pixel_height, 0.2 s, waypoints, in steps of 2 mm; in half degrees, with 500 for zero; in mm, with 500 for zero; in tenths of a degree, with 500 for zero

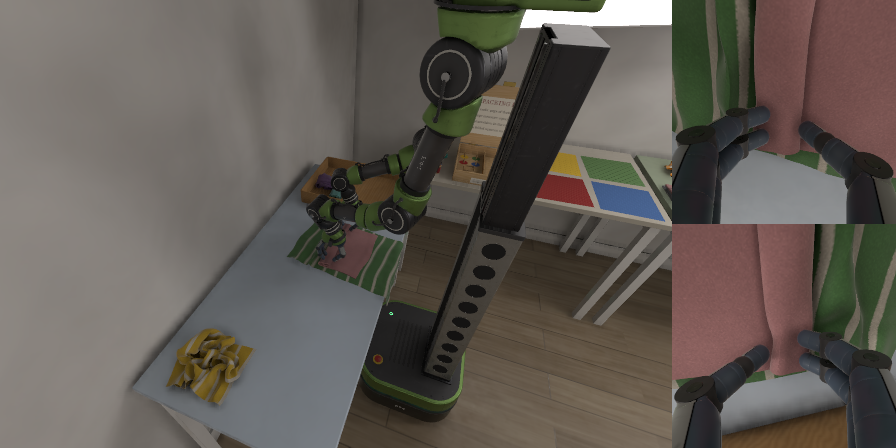R 44 928 1042, -17 98 6, -92 -18 35, 26, tips 0 -22 145, 12 21 147, -12 21 147. L -27 929 865, -16 99 6, 92 17 -35, 25, tips 0 22 146, 12 -21 147, -12 -21 146. Base. Camera 1760, 0 66 75, 100 0 0

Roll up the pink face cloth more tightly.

R347225417492500479501t500500500i500501500m500500500 L330255417492500480501t500500500i500499500m500500500 B500500500
